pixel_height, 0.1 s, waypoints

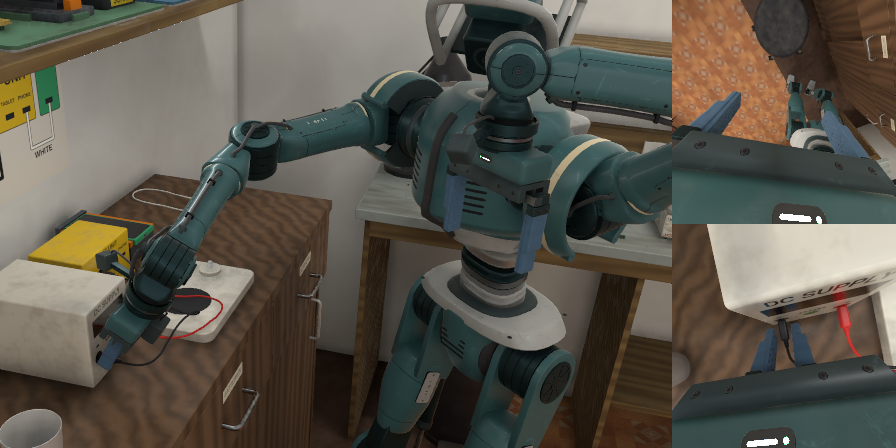R -307 659 884, -48 87 12, 23 -1 97, 21. L 199 363 744, 0 100 0, -55 0 84, 110. Base. Camera 713, 2 43 90, 100 -6 0

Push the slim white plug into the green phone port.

R114347067500499500506 L486239350 B500500500
